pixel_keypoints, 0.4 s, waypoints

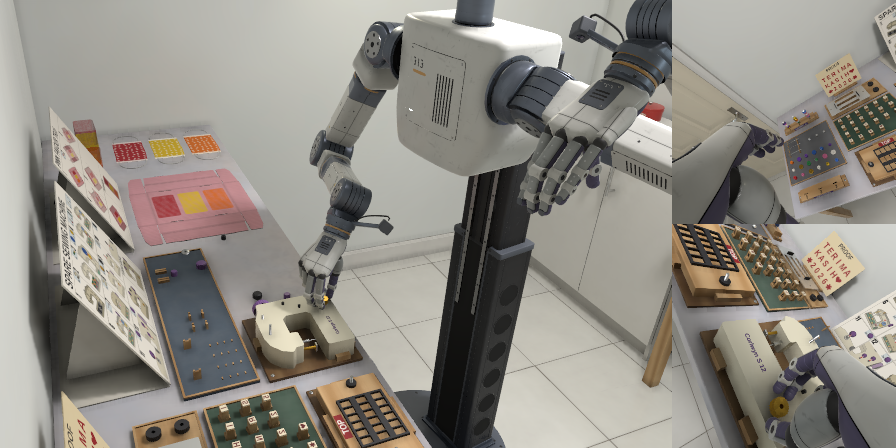R -26 159 1365, -6 87 48, -56 37 -74, 26, tips 15 26 125, 24 67 125, 6 67 125, -10 40 63, -21 40 57. L 278 -44 781, -4 88 48, 85 -22 48, 96, tips 15 12 123, 21 -106 124, 4 -106 125, -13 -107 122, -28 -104 102. Base. Camera 859, 4 -88 -48

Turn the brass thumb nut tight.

R490536500484600500490616501t501500499i500501500m500500500r500500503l500500501 L745304500 B500500500
